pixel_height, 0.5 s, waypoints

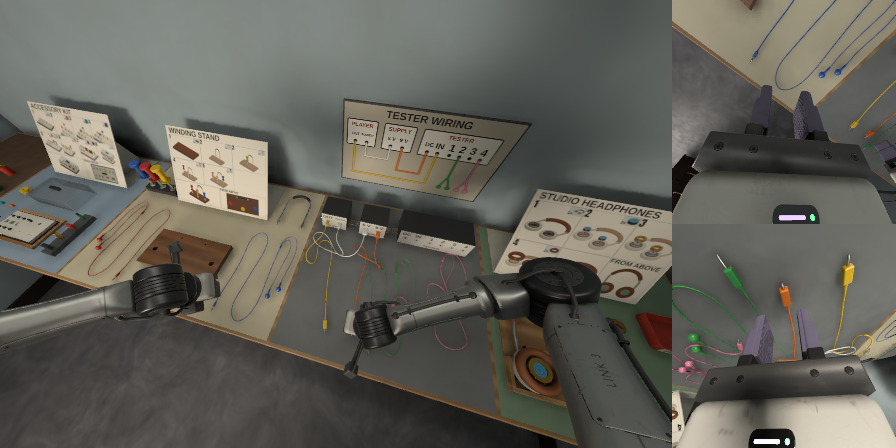R 63 671 134, -11 97 20, -97 -15 20, 32. L -322 556 190, -7 95 30, 97 -1 26, 30. Base. Head 0 54. Camera 735, 0 81 58, 100 0 0

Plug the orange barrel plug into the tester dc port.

R352323015477500488491 L207290179 B500500500
